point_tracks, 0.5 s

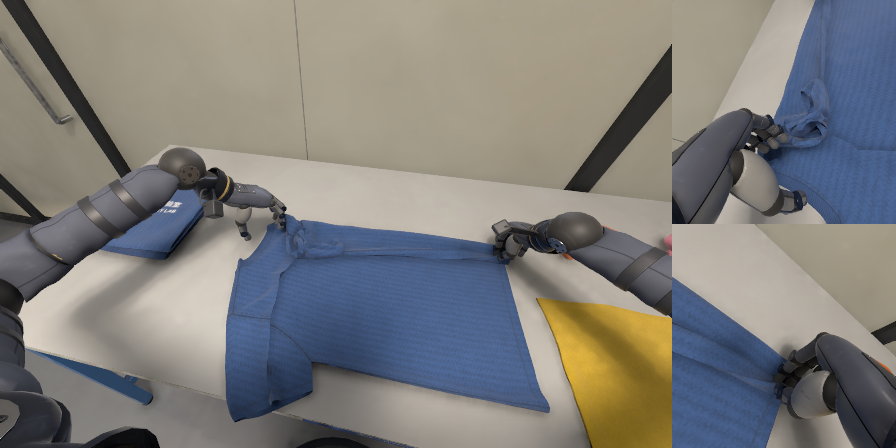R 408 80 671, 0 71 70, 20 -69 69, 0, tips 15 46 121, 21 58 126, 4 56 125, -12 51 122, -28 53 109. L -170 13 640, 0 71 71, -85 37 -37, 63, tips 15 -8 124, 21 -85 125, 4 -86 125, -13 -87 122, -27 -89 109. Base. Head 12 45. Camera 1357, 0 -71 -71
0: (523.6, 220.4, 0.587)
1: (500.8, 258.3, 0.664)
2: (499.0, 252.0, 0.678)
3: (0.015, 0.046, 0.121)
4: (0.021, 0.058, 0.126)
5: (0.004, 0.056, 0.125)
6: (-0.012, 0.051, 0.122)
7: (-0.028, 0.053, 0.109)
10: (252.1, 187.8, 0.555)
11: (245.8, 235.2, 0.624)
12: (279.2, 221.9, 0.655)
13: (0.015, -0.008, 0.124)
14: (0.021, -0.085, 0.125)
15: (0.004, -0.086, 0.125)
16: (-0.013, -0.087, 0.122)
17: (-0.027, -0.089, 0.109)
base: (0.000, 0.000, 0.000)
head: (0.210, 0.784)

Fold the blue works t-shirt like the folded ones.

3: (0.019, 0.068, 0.109)
4: (0.020, 0.039, 0.118)
5: (0.004, 0.048, 0.121)
6: (-0.012, 0.052, 0.122)
10: (248.4, 198.6, 0.558)
11: (243.2, 249.6, 0.617)
12: (274.8, 226.6, 0.669)
13: (0.015, -0.002, 0.124)
14: (0.021, -0.092, 0.126)
15: (0.004, -0.092, 0.125)
16: (-0.012, -0.092, 0.122)
17: (-0.027, -0.094, 0.108)
